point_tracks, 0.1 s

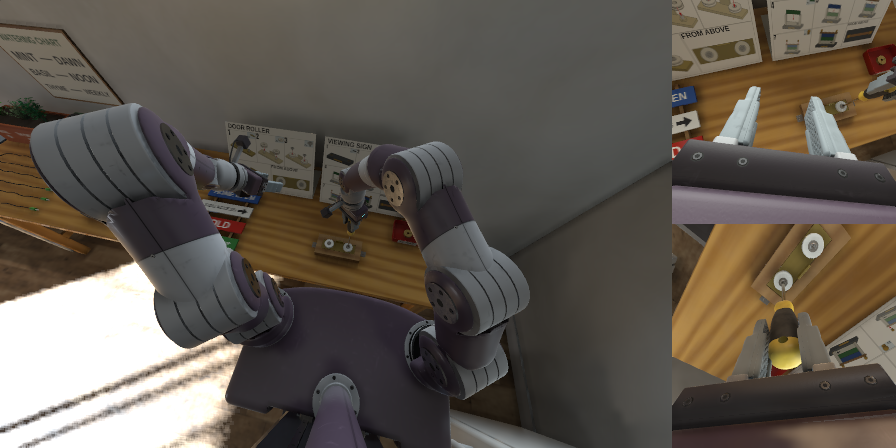R 51 -1 772, 2 51 86, -63 -66 41, 31. L -195 -124 669, 39 -8 92, 81 51 -30, 50. Base. Camera 884, 0 -52 -86
0: (351.2, 202.1, 0.669)
1: (354.7, 227.6, 0.762)
2: (345.0, 218.0, 0.783)
10: (238.3, 177.0, 0.559)
11: (278.4, 186.9, 0.659)
12: (261.5, 176.3, 0.680)
base: (0.000, 0.000, 0.000)

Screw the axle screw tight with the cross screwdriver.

0: (351.4, 203.1, 0.671)
1: (351.5, 228.8, 0.763)
2: (348.7, 218.7, 0.784)
10: (238.4, 176.9, 0.559)
11: (278.4, 186.8, 0.659)
12: (261.5, 176.2, 0.680)
